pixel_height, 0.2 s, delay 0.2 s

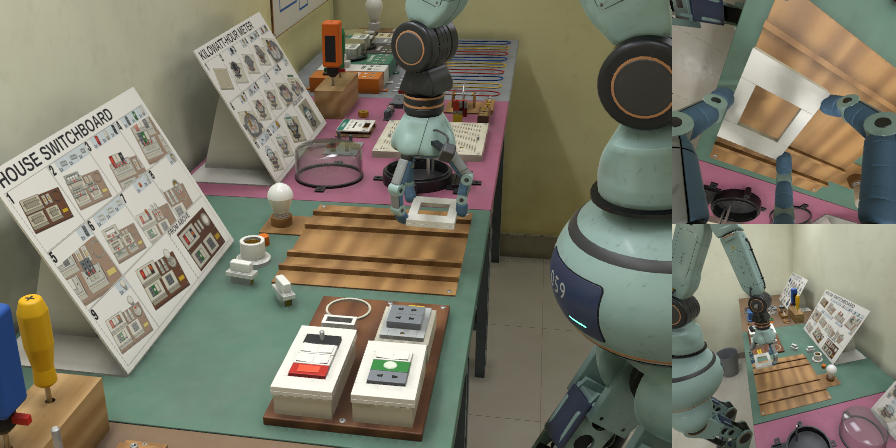R 117 516 1284, -1 100 2, -98 -1 22, 86, tips 0 -60 148, 40 23 147, -41 23 147. Base. Camera 611, -1 39 92, 100 3 0

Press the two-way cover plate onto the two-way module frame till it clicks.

R409235094499500500485t500513501i495494499m507490498 B500500500
